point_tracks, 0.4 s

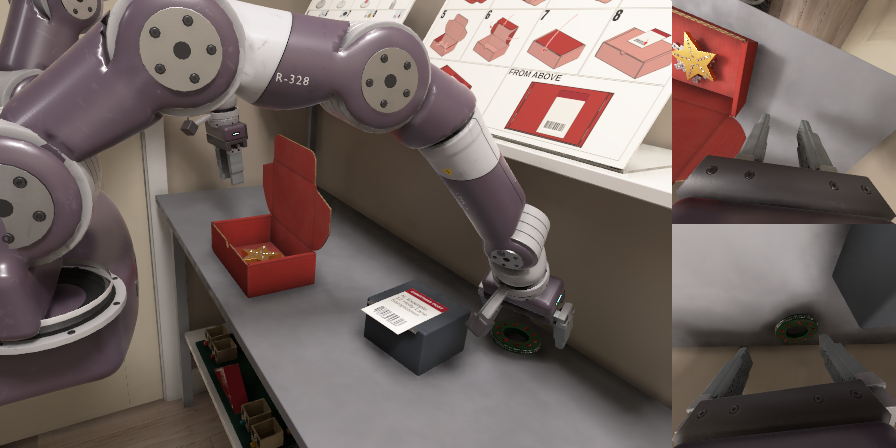R 291 149 722, 35 61 71, -74 -29 61, 94. L -237 -109 1077, 4 89 45, -64 -33 69, 40. Base. Camera 454, 7 -93 -37
0: (520.5, 280.1, 0.636)
1: (564.6, 337.4, 0.687)
2: (490.8, 306.3, 0.757)
10: (223.1, 122.6, 1.023)
11: (224.4, 171.5, 1.098)
12: (237.2, 178.2, 1.056)
base: (0.000, 0.000, 0.000)

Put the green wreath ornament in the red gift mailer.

0: (512.5, 281.8, 0.674)
1: (552.7, 336.1, 0.728)
2: (482.3, 307.9, 0.794)
10: (223.0, 122.7, 1.023)
11: (224.3, 171.5, 1.098)
12: (237.1, 178.2, 1.056)
